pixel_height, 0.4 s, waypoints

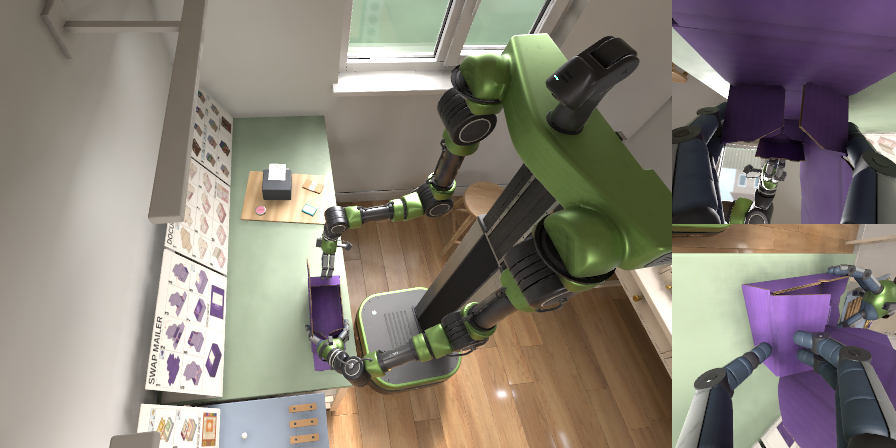R 43 1306 591, -9 72 -69, 13 -68 -72, 25, tips 0 -22 145, 12 18 145, -12 21 146. L 60 1349 404, -5 59 81, -100 2 -7, 119, tips 0 73 145, 12 -63 147, -12 -64 149. Base. Camera 1387, 5 85 52, 100 -6 0

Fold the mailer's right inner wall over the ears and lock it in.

R324276079538505506504t500500500i500506502m500500500 L327326038500500500485t500488504i500518502m500506502 B500500500
